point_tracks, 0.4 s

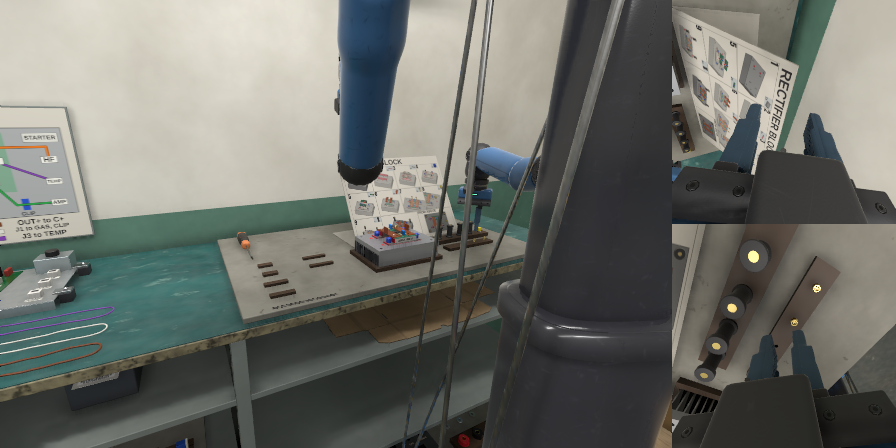R 436 6 1058, 0 96 28, 90 12 -41, 19. L 42 -278 1003, -1 65 76, -38 -70 60, 46. Base. Camera 386, -1 -96 -28
0: (474.7, 188.1, 1.025)
1: (463.9, 224.3, 1.066)
2: (476.8, 225.7, 1.050)
10: (350.6, 94.9, 0.912)
11: (344.3, 126.6, 1.022)
12: (353.1, 138.1, 0.983)
base: (0.000, 0.000, 0.000)

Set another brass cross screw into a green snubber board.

0: (478.4, 193.8, 1.032)
1: (467.7, 229.5, 1.073)
2: (480.6, 230.7, 1.060)
10: (350.5, 95.0, 0.912)
11: (344.3, 126.6, 1.023)
12: (353.0, 138.1, 0.983)
